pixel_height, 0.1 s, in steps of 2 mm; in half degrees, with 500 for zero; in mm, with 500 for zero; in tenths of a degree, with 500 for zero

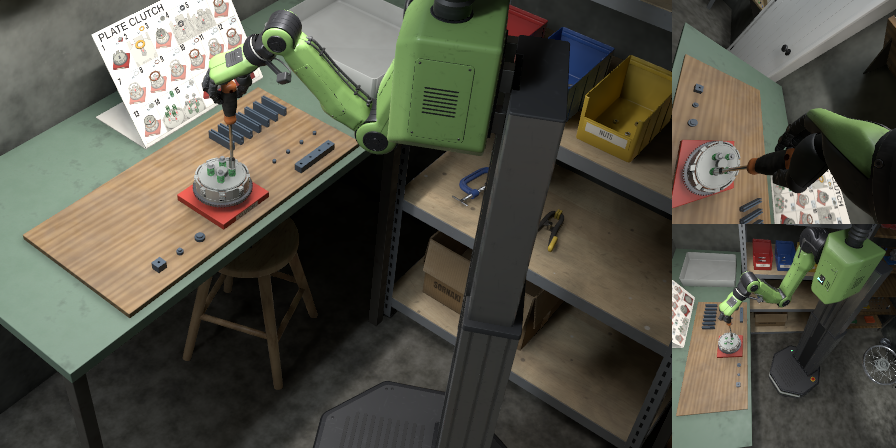R -184 1155 1604, -8 92 39, -99 -1 -17, 24, tips 13 25 124, 26 64 125, 8 64 124, -10 43 56. Base. Camera 2317, 3 69 73, 100 -4 0

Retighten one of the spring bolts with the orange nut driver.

R228093581506494501485t515545477i495478491m497480491r500500500 B500500500
